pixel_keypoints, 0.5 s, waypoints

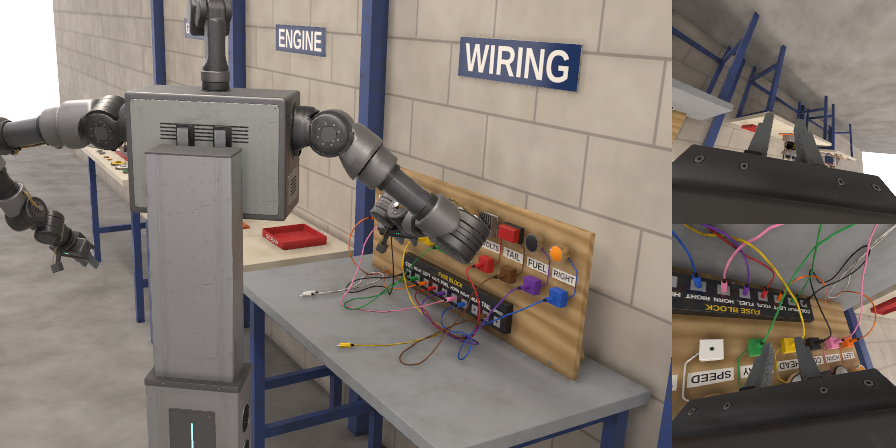R 207 48 2163, 33 42 84, -90 -11 41, 30. L -721 114 2203, 25 51 82, -92 -13 36, 30. Base. Camera 865, 3 -96 -27

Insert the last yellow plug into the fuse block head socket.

R583534463582550477564552464 L232527500
